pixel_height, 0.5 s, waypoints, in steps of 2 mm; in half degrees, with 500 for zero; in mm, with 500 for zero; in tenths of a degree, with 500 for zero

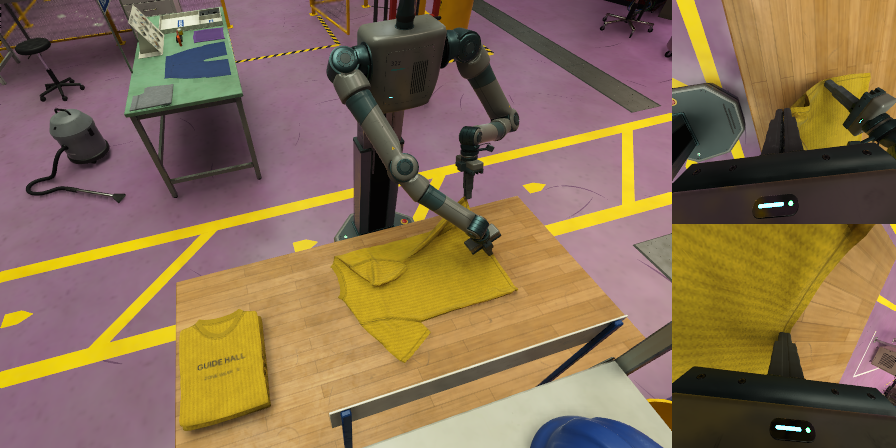R 587 1231 895, 47 86 19, 80 -51 32, 0. L 516 1096 1095, 10 94 -33, 27 -34 -90, 3. Base. Camera 1248, -3 75 66, 100 4 0

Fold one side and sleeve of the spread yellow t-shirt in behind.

R488251007500500500501 L465192079500500500501 B500500500
